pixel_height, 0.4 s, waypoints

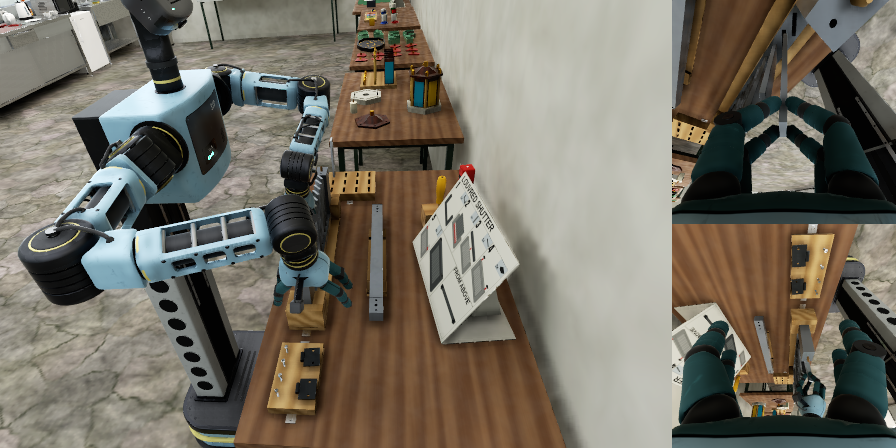R -86 552 544, 3 95 31, -100 0 9, 112, tips 19 -66 131, 19 66 131, -19 66 131, -19 -66 131. L -154 648 893, -14 95 26, -84 2 -54, 2, tips 18 9 131, 19 -10 131, -19 -10 131, -19 8 131. Base. Camera 892, -4 59 81, 100 8 0

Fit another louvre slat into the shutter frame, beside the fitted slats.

R312291340500500500500 L298226240500500500498t500488494i500521489m500518491r500484492 B500500500
